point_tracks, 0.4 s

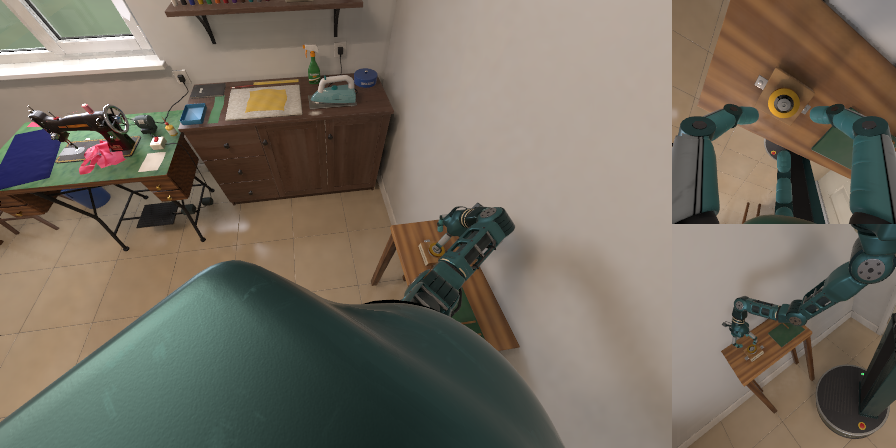R 392 57 801, 1 52 86, 17 84 -51, 68, tips 0 -42 149, 37 21 149, -37 21 149. Base. Camera 847, 0 -52 -85
0: (460.5, 221.4, 0.698)
1: (439.5, 228.4, 0.824)
2: (450.0, 250.1, 0.779)
3: (0.000, -0.042, 0.149)
4: (0.037, 0.021, 0.149)
5: (-0.037, 0.021, 0.149)
base: (0.000, 0.000, 0.000)

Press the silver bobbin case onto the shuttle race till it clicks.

0: (462.8, 219.3, 0.688)
1: (439.7, 224.2, 0.819)
2: (453.0, 251.5, 0.763)
3: (0.000, -0.053, 0.153)
4: (0.047, 0.027, 0.153)
5: (-0.047, 0.027, 0.153)
